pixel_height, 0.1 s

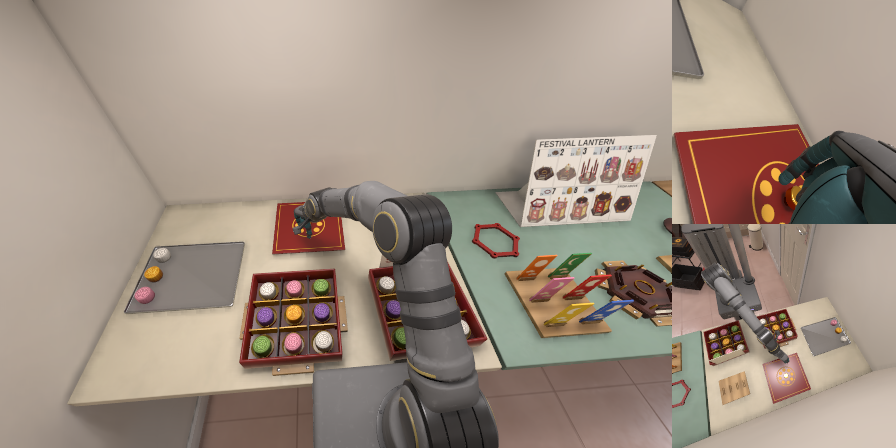R -100 638 562, -1 100 -1, -55 0 83, 32, tips 13 9 105, 13 70 106, 5 37 62. Base. Head -5 48. Camera 732, 0 74 67, 100 0 0

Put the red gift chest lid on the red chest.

R305221086501524499501t500500500m500500500 B500500500 E499500
